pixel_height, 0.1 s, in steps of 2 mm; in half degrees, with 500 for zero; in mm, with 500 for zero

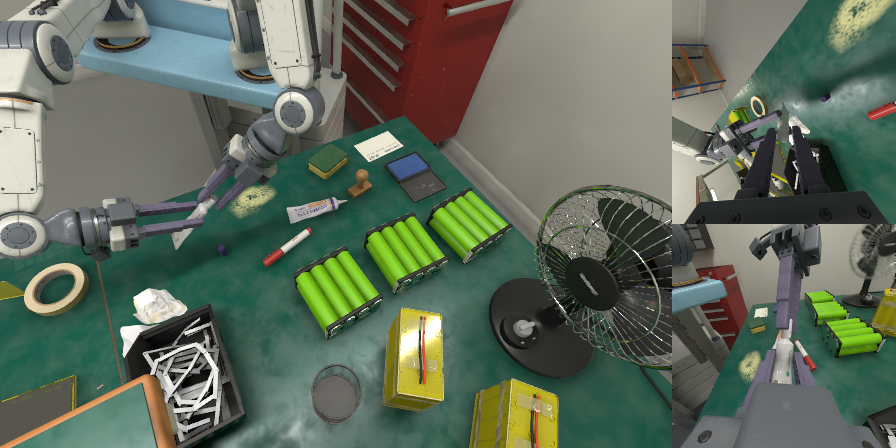R -245 541 381, 81 37 45, 42 18 -89, 26. L -204 509 393, -68 72 -17, 73 69 0, 23. Camera 1456, 4 83 56, 100 -4 0

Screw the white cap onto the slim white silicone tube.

R192213458500500500492 L212198474546451512500
